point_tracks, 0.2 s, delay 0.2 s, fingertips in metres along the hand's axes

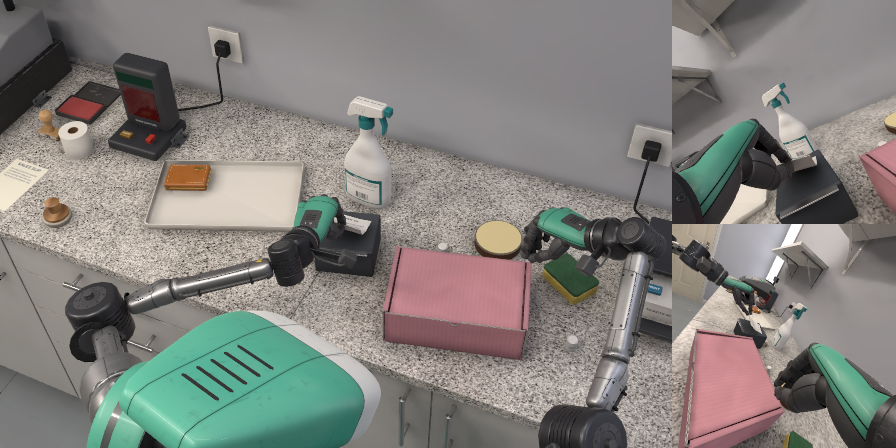R 346 53 1481, -30 52 80, -60 -75 27, 0, tips 15 41 124, 21 51 126, 4 50 125, -12 51 122, -28 53 109. L 9 -1 1608, 34 18 92, -13 98 -14, 0, tips 15 -39 124, 17 -49 125, 6 -44 64, -10 -41 57, -21 -40 52. Base. Camera 1295, -5 -69 -72
0: (565.1, 217.2, 1.385)
1: (533.7, 257.2, 1.478)
2: (526.2, 248.6, 1.483)
3 thumb: (0.015, 0.041, 0.124)
4 index: (0.021, 0.051, 0.126)
5 middle: (0.004, 0.050, 0.125)
6 ring: (-0.012, 0.051, 0.122)
7 little: (-0.028, 0.053, 0.109)
10: (317.3, 210.7, 1.497)
11: (339.2, 227.7, 1.607)
12: (340.5, 217.5, 1.609)
13 thumb: (0.015, -0.039, 0.124)
14 index: (0.017, -0.049, 0.125)
15 middle: (0.006, -0.044, 0.064)
16 ring: (-0.010, -0.041, 0.057)
17 little: (-0.021, -0.040, 0.052)
base: (0.000, 0.000, 0.000)

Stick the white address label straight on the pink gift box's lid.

0: (565.2, 217.3, 1.384)
1: (533.8, 257.2, 1.478)
2: (526.3, 248.6, 1.483)
3 thumb: (0.015, 0.044, 0.123)
4 index: (0.021, 0.049, 0.125)
7 little: (-0.027, 0.053, 0.109)
10: (317.1, 188.8, 1.467)
11: (339.4, 207.5, 1.577)
12: (340.7, 197.2, 1.579)
13 thumb: (0.016, -0.051, 0.120)
14 index: (0.018, -0.042, 0.122)
15 middle: (0.006, -0.045, 0.063)
16 ring: (-0.010, -0.042, 0.057)
17 little: (-0.021, -0.040, 0.051)
